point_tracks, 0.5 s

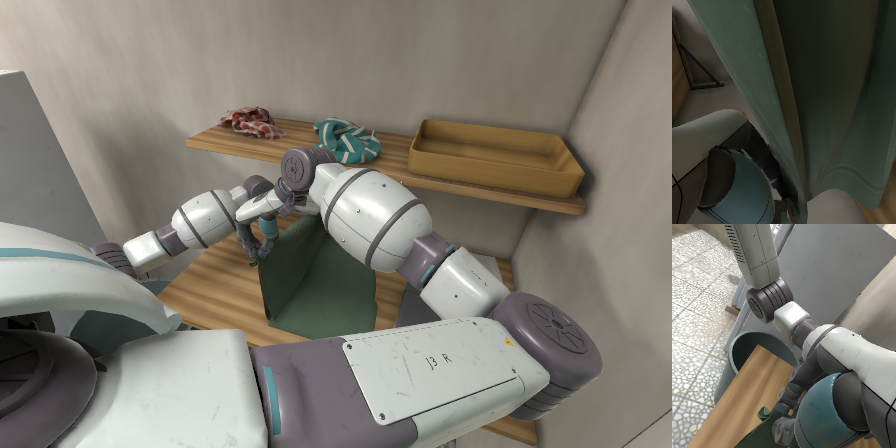R -175 63 741, -4 82 57, -94 -21 25, 0, tips 22 54 150, 30 72 154, 6 69 153. L -59 -66 1135, 31 -4 95, -93 -20 29, 0, tips 24 -47 152, 27 -69 154, 9 -56 79. Base. Camera 1504, 2 -82 -57
0: (254.7, 206.1, 0.673)
1: (264.0, 250.8, 0.739)
2: (256.4, 248.8, 0.744)
3: (0.022, 0.054, 0.150)
4: (0.030, 0.072, 0.154)
5: (0.006, 0.069, 0.153)
10: (305.4, 204.1, 1.021)
11: (316.1, 204.1, 1.138)
12: (321.2, 205.1, 1.132)
13: (0.024, -0.047, 0.152)
14: (0.027, -0.069, 0.154)
15: (0.009, -0.056, 0.079)
base: (0.000, 0.000, 0.000)

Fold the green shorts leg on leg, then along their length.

0: (252.3, 204.7, 0.673)
1: (261.7, 249.5, 0.739)
2: (254.1, 247.5, 0.744)
3: (0.025, 0.069, 0.144)
4: (0.029, 0.057, 0.148)
5: (0.007, 0.065, 0.151)
10: (304.5, 203.6, 1.021)
11: (315.3, 203.6, 1.138)
12: (320.4, 204.6, 1.133)
13: (0.024, -0.068, 0.144)
14: (0.029, -0.050, 0.146)
